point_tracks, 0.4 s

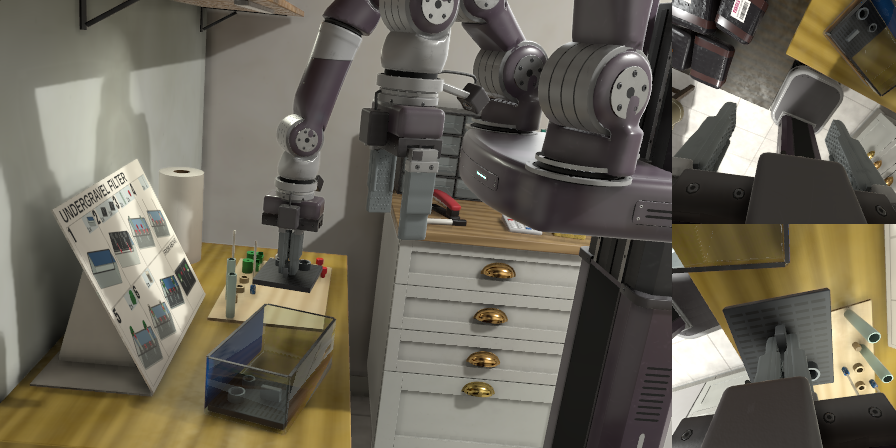R -81 71 1130, -10 96 28, -98 -14 13, 8. L 66 -11 735, -8 96 28, -27 -29 92, 94. Base. Camera 519, 9 -96 -28
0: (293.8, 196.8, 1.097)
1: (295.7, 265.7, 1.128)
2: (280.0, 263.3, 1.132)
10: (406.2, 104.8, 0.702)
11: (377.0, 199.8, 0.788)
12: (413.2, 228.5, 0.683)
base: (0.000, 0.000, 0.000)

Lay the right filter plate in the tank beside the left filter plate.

0: (296.0, 206.0, 1.040)
1: (295.6, 277.0, 1.076)
2: (284.0, 277.6, 1.068)
10: (406.4, 104.9, 0.702)
11: (377.0, 199.8, 0.788)
12: (413.1, 228.5, 0.683)
